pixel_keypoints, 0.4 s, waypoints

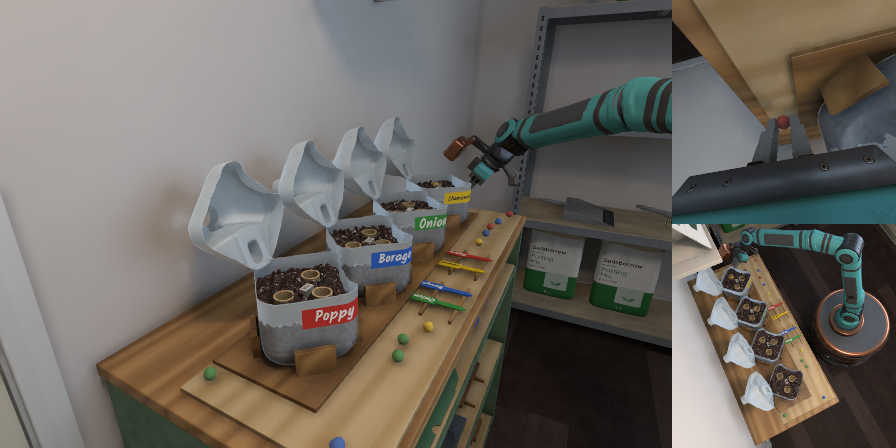R 396 -94 1261, -47 67 58, -52 32 -79, 17. Camera 436, -2 -93 -36

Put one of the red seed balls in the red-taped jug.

R671364360641414367639417370
